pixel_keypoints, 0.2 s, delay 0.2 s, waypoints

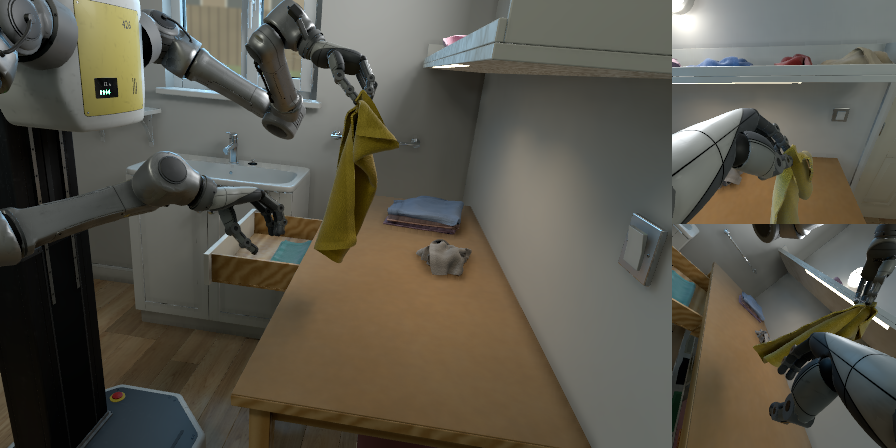R -148 29 915, 44 82 37, 61 -57 54, 43, tips 14 21 134, 25 80 135, 7 80 135, -12 81 131. L 39 -257 936, 18 96 -23, -97 14 -18, 0, tips 19 -54 132, 25 -71 135, 6 -68 135, -12 -66 131. Base. Camera 1363, 8 -94 -33

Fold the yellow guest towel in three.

R399438564423519546439497549t500500499 L506230490514307491523305492t503475486i498516495m500509497r500500500 B499500500
